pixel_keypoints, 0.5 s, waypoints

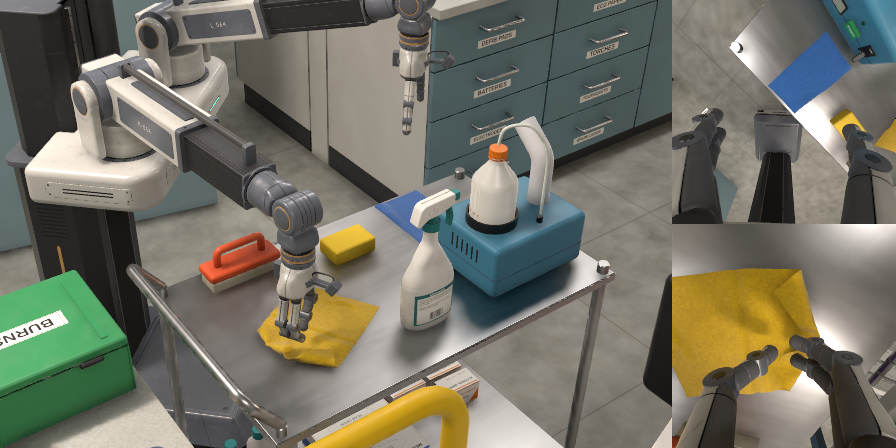R -66 187 1711, -1 85 53, -45 47 -76, 12, tips 0 -15 146, 12 14 147, -12 14 146. L 158 -238 2001, 1 82 57, -18 56 -81, 126, tips 0 75 145, 12 -74 147, -12 -74 147. Camera 2020, -1 -82 -57

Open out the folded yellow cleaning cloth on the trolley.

R470579522472657516464668518t500501500i500501500m500501500 L576251500569354500578306500
